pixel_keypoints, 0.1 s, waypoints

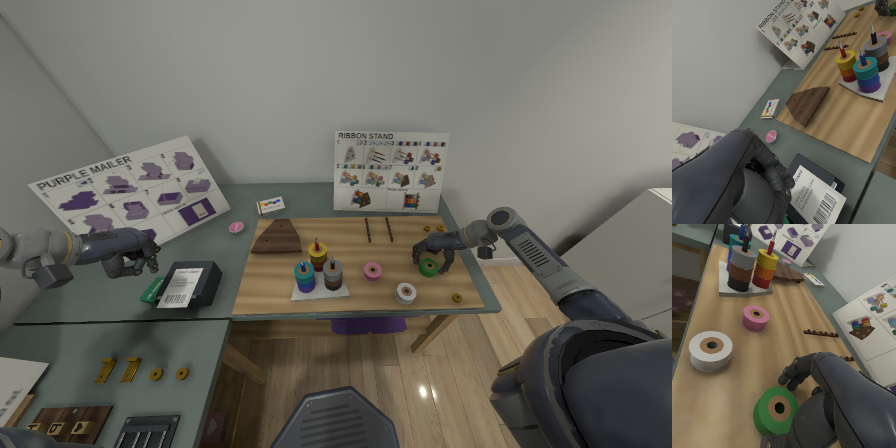R 293 128 704, -11 80 60, -85 -38 35, 62, tips 15 8 124, 24 85 125, 6 85 126, -10 40 66, -22 39 60. L -406 98 493, 0 68 74, -44 66 -61, 0, tips 21 -44 80, 18 -48 124, 6 -44 75, -10 -40 66, -23 -38 59. Base. Camera 640, 0 -68 -73

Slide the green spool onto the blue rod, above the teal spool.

R606516498604567501581552496t500505500i500495500m500495500r500499500l501500498 L276513499312570500320560500t500500500i500500500m500500500r500500500l500500500 B500500500
